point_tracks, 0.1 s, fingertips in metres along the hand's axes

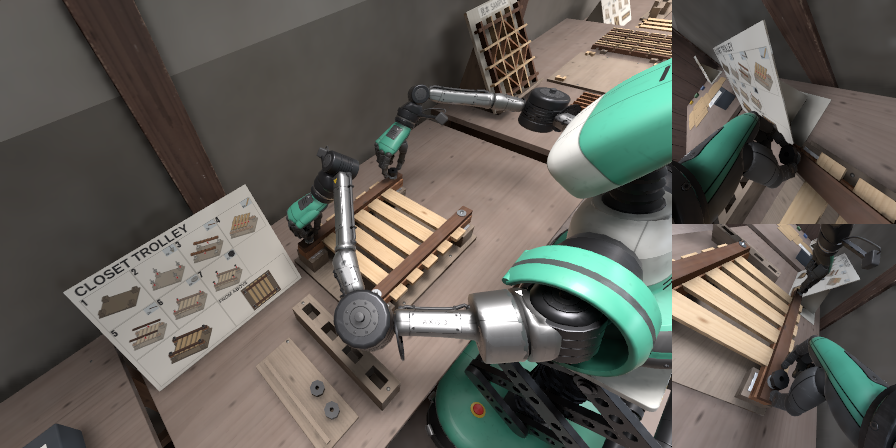R 172 -163 976, 10 67 73, -78 51 -36, 23, tips 15 20 124, 15 73 126, 6 43 74, -10 40 66, -21 39 60. L -75 23 836, 10 68 73, 96 -26 11, 14, tips 15 -26 124, 16 -65 125, 7 -45 62, -10 -43 56, -22 -42 51. Base. Camera 758, -10 -67 -73
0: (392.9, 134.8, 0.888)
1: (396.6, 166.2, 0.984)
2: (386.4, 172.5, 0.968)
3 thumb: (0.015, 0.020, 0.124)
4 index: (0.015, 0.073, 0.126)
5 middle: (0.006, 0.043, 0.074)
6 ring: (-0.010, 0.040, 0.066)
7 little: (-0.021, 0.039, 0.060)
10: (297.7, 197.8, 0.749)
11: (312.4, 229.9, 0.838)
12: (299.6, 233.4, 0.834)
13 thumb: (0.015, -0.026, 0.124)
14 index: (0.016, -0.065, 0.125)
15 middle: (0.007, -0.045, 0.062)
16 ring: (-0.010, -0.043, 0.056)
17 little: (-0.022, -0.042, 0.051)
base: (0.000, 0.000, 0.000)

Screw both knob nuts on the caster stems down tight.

0: (393.0, 135.0, 0.889)
1: (396.6, 166.3, 0.985)
2: (386.4, 172.7, 0.969)
3 thumb: (0.015, 0.021, 0.124)
4 index: (0.015, 0.073, 0.125)
10: (297.9, 198.8, 0.751)
11: (310.0, 231.4, 0.840)
12: (302.5, 233.4, 0.838)
13 thumb: (0.016, -0.040, 0.120)
14 index: (0.017, -0.051, 0.121)
17 little: (-0.021, -0.042, 0.051)
